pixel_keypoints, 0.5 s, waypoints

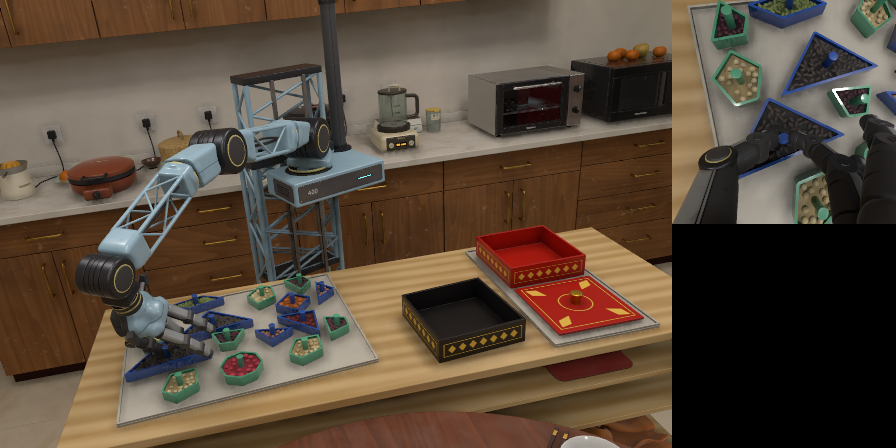R -391 278 1282, 18 65 74, 98 -15 -10, 10, tips 0 -18 175, 30 104 171, 0 15 178, -30 104 171. Base. Camera 782, -9 -92 -39

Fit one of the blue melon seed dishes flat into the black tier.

R318596489341641489349641486t500507498i500492504m500487495r500492504 B500500500
